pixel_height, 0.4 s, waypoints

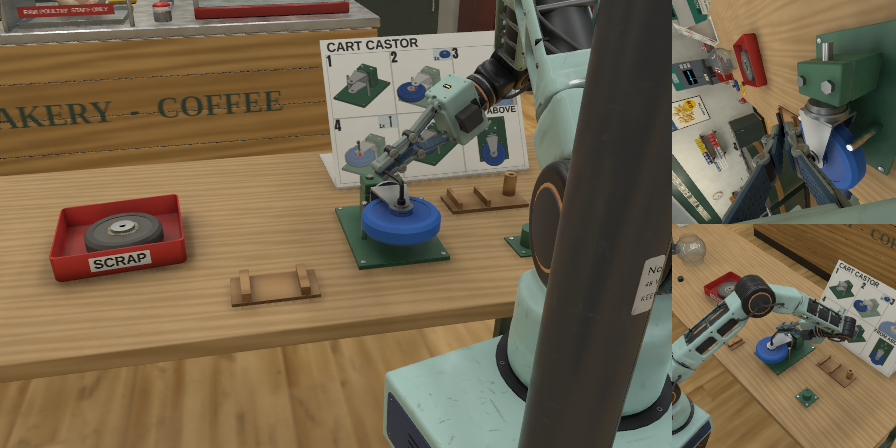R 77 377 903, -79 49 -38, 45 87 21, 5. Base. Camera 509, -1 47 88, 100 1 0

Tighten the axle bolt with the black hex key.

R398165131500535499495 B500500500
